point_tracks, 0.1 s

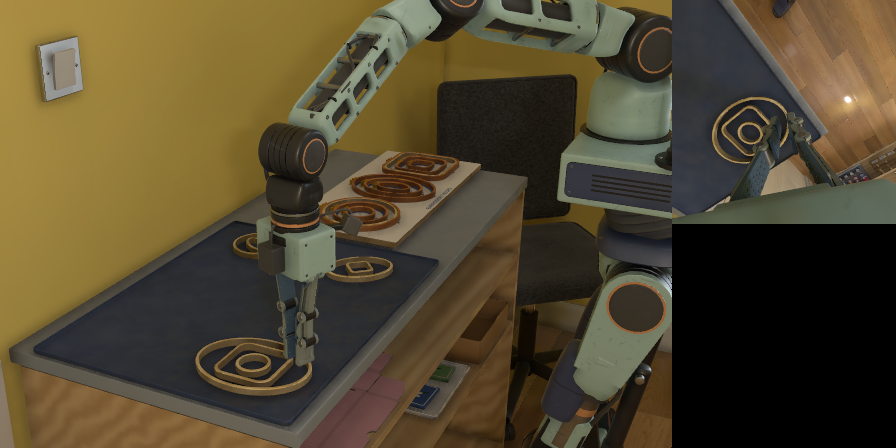R -52 168 1248, 1 93 38, 66 28 -70, 14. Base. Camera 693, 0 -93 -38
0: (295.4, 266.1, 1.203)
1: (289.8, 340.9, 1.260)
2: (305.2, 350.1, 1.236)
base: (0.000, 0.000, 0.000)

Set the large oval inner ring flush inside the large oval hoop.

0: (294.2, 278.5, 1.202)
1: (287.7, 353.0, 1.259)
2: (303.3, 362.4, 1.236)
